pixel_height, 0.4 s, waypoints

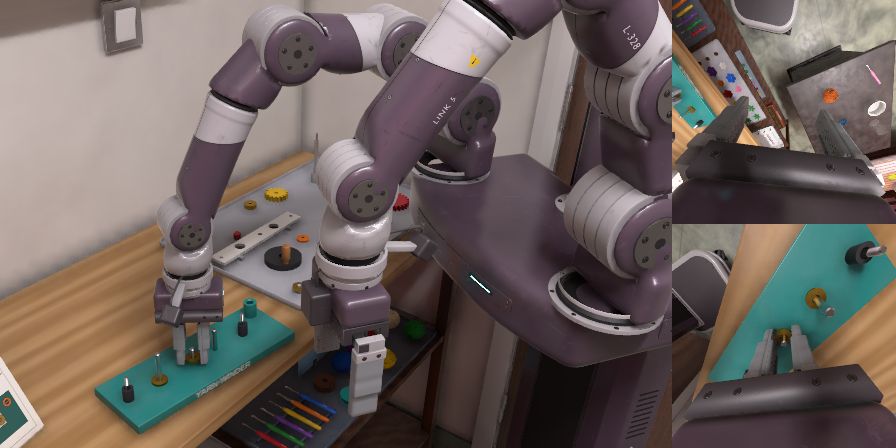R -182 707 858, 0 100 0, -99 0 -11, 23. L 33 510 599, 0 100 0, 36 0 -93, 94. Base. Camera 743, 2 48 87, 100 -5 0

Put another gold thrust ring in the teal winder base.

R192356027500500500477 L343369233 B500500500
